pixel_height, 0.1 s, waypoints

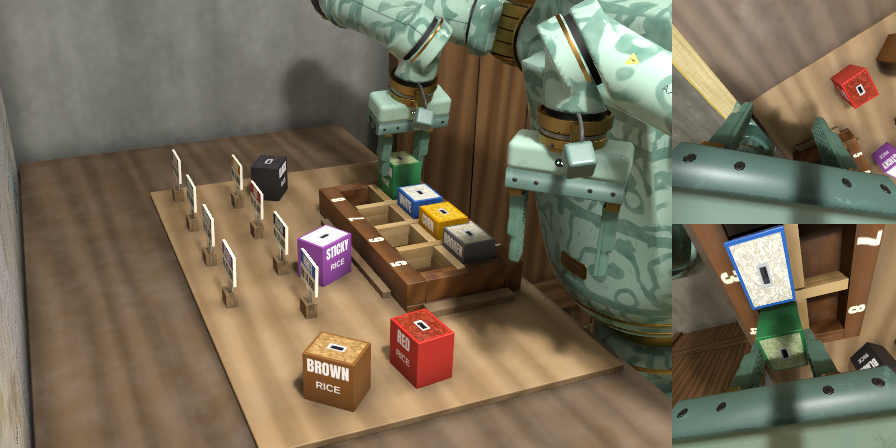R 94 445 1169, -9 97 24, -94 0 -35, 45. L 221 381 739, -1 100 -1, -91 0 41, 74. Base. Camera 541, 0 42 91, 100 1 0

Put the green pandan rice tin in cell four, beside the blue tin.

R399171083499501501490 L557254160500500500500 B500500500
